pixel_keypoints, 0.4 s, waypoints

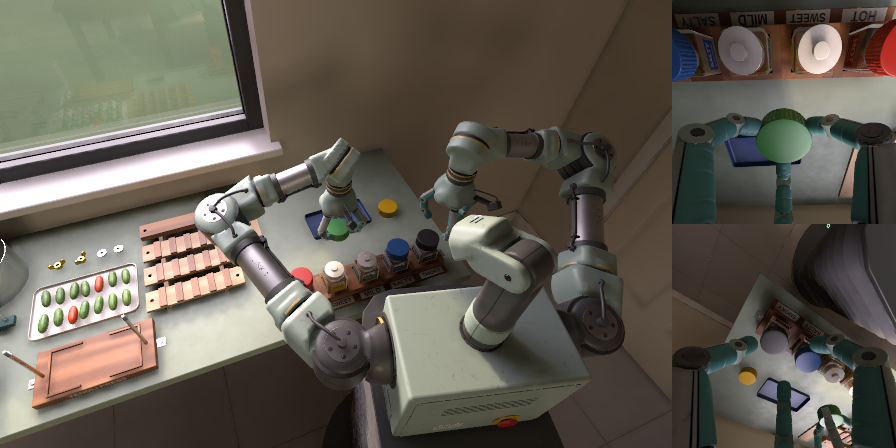R 264 -4 952, -1 64 77, -91 31 -28, 66, tips 0 -41 144, 35 21 144, -36 21 144. L 5 13 1030, -1 64 77, -65 58 -49, 52, tips 0 34 139, 29 -18 138, -29 -18 138. Base. Camera 929, 1 -65 -76

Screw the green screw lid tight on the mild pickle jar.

R618443500620489499593503501t500501501i500500500m500500500 L528480456516534468535520452t500482491i482512491m518513492 B500500500
